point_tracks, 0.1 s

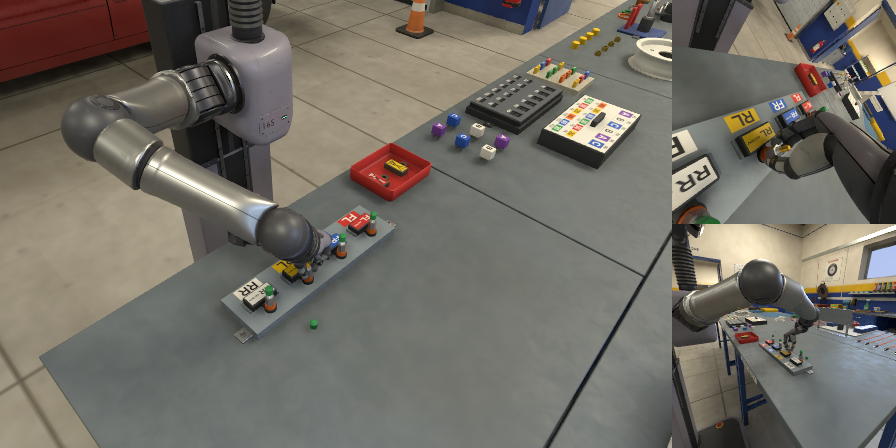R -49 79 831, -4 73 68, 44 -60 67, 10, tips 12 25 104, 20 49 106, 5 48 106, -8 34 55. Base. Camera 1524, 4 -74 -68
0: (307.7, 217.6, 0.749)
1: (303.3, 273.0, 0.821)
2: (311.5, 261.8, 0.841)
3: (0.012, 0.025, 0.104)
4: (0.020, 0.049, 0.106)
5: (0.005, 0.048, 0.106)
6: (-0.008, 0.034, 0.055)
base: (0.000, 0.000, 0.000)

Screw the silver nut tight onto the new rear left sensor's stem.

0: (307.9, 218.3, 0.749)
1: (303.0, 270.9, 0.825)
2: (311.3, 265.3, 0.836)
3: (0.014, 0.041, 0.100)
4: (0.019, 0.043, 0.104)
5: (0.005, 0.044, 0.103)
6: (-0.008, 0.034, 0.053)
